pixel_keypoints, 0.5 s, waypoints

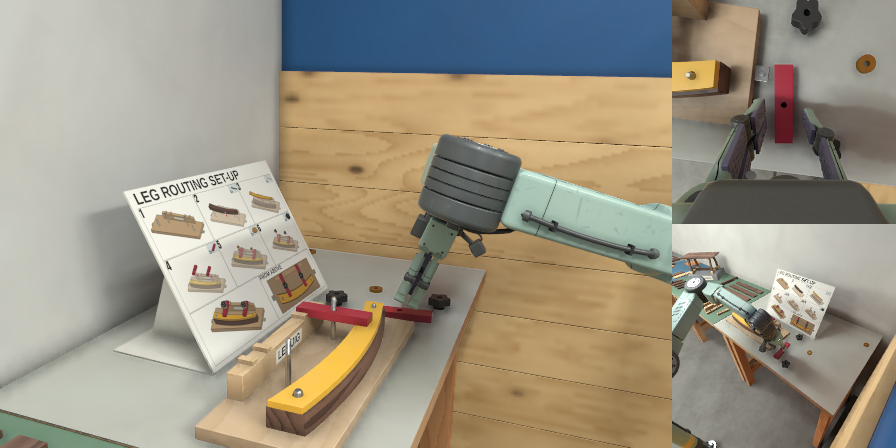R 137 122 1092, -38 87 30, 23 -22 95, 47. Base. Camera 424, 2 -97 -23

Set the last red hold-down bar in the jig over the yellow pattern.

R595534508565622520568612495
